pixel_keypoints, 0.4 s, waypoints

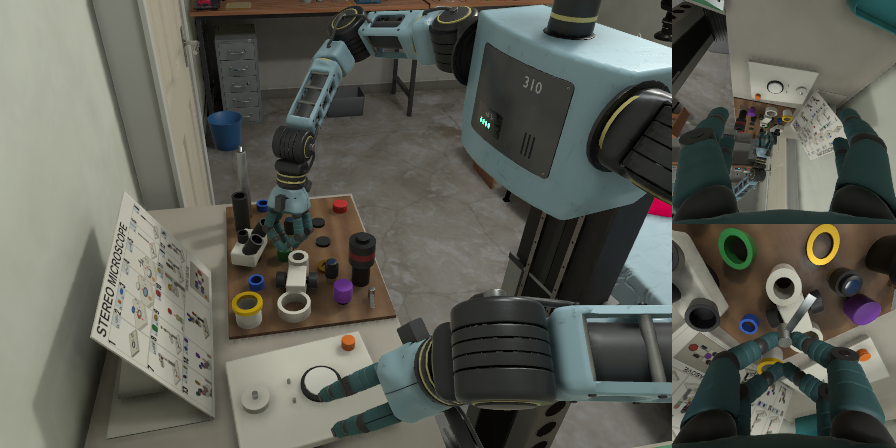R -107 43 1089, -10 92 38, 92 23 -32, 7, tips 19 -10 129, 19 13 131, -19 4 128, -19 -6 128. L 58 177 546, -26 39 88, -89 26 -38, 112, tips 19 66 131, 19 -66 131, -19 -66 131, -19 66 131. Base. Camera 811, 1 -81 -59

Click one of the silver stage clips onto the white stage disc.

R423498427415577432423581432t499528483i500456464m500465469r500536470 L599721500498778500600708500 B500500500
